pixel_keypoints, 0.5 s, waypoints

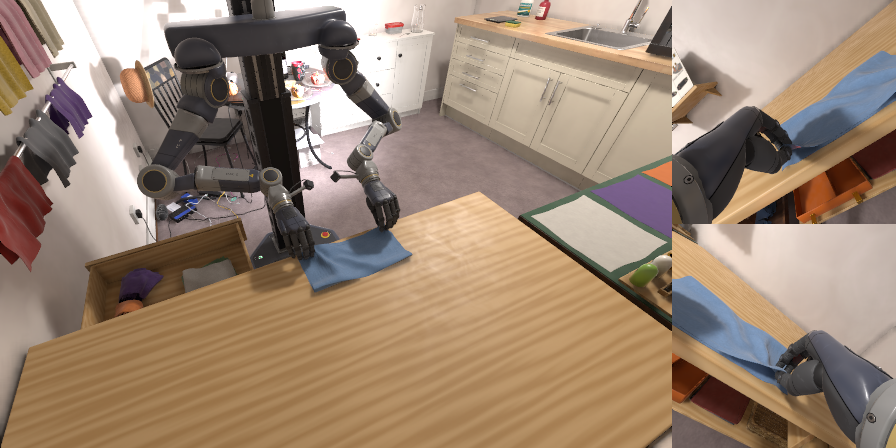R -78 80 876, 26 93 25, 40 13 -91, 0, tips 16 43 123, 21 57 125, 4 56 125, -12 52 122, -28 53 109. L 137 9 944, 20 95 23, -29 -17 94, 0, tips 15 -43 122, 20 -56 124, 4 -58 124, -13 -54 122, -28 -56 109. Base. Camera 1449, -3 -74 -67

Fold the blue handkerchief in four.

R459481500469539505472542495t499490501i500501500m500502500r500508500l500508500 L537445501t500504502i501499501m500499501r500496500l500496500 B500500500
